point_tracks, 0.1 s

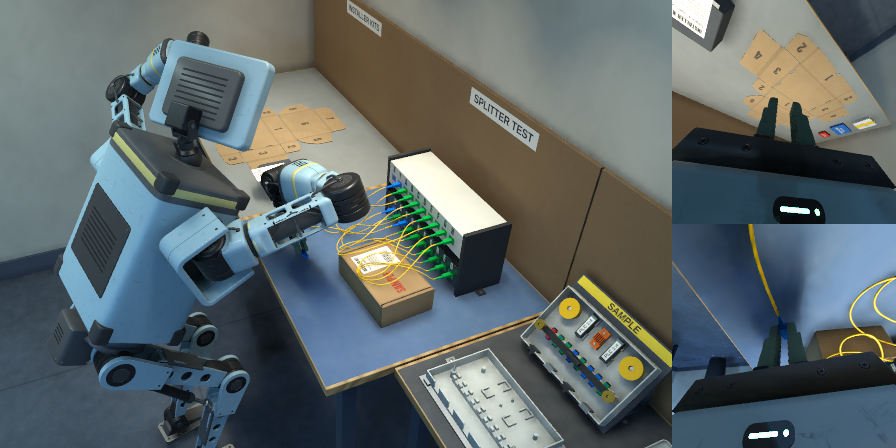R -98 70 1717, 30 93 22, 78 -37 50, 11. L -370 -420 1991, 24 55 80, -79 -37 49, 19. Base. Camera 1149, 0 -80 -61
0: (286.9, 208.3, 1.691)
1: (295.9, 249.9, 1.709)
2: (304.7, 245.6, 1.724)
10: (207.8, 68.0, 1.895)
11: (218.5, 93.9, 2.001)
12: (226.8, 97.1, 1.982)
base: (0.000, 0.000, 0.000)

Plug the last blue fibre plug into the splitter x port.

0: (289.7, 194.6, 1.684)
1: (303.6, 234.4, 1.710)
2: (308.5, 231.2, 1.722)
10: (207.8, 68.0, 1.895)
11: (218.5, 93.9, 2.001)
12: (226.7, 97.1, 1.982)
